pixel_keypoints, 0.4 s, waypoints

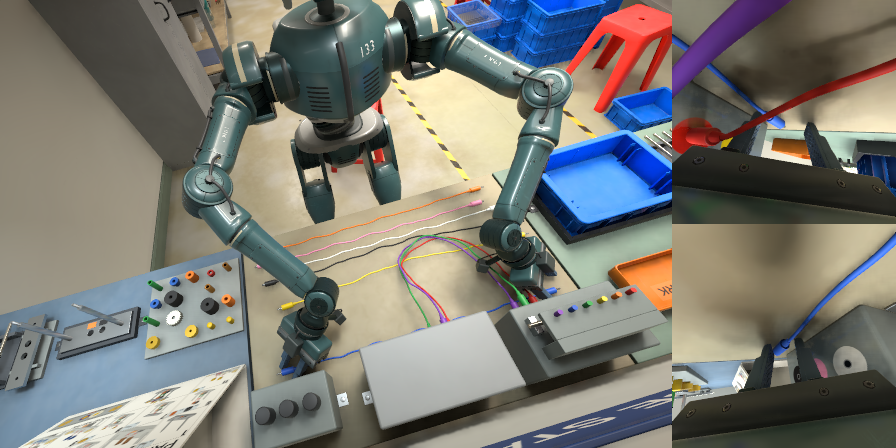R -101 323 678, -35 86 36, 74 49 -46, 30. L 490 141 701, 74 57 36, 38 -80 47, 60. Base. Camera 1538, -14 -55 -82

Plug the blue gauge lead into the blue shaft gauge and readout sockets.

R471656503452710492458720513 L684550501710583484710597520 B500500500
